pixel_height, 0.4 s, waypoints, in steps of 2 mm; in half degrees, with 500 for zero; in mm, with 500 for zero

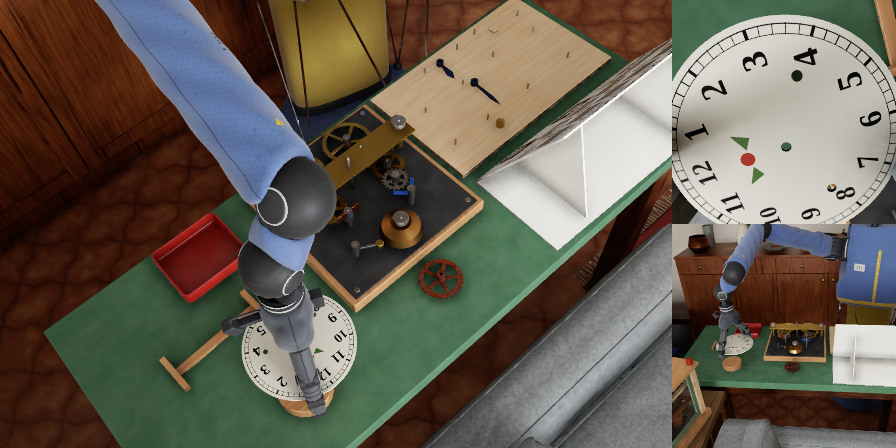R -151 998 426, -2 100 5, -28 -5 96, 152, tips 0 -95 175, 15 95 176, -15 94 176. Camera 1929, -8 84 53, 100 10 0

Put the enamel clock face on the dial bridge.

R299332474501500500499t500508503i500493503m500493502
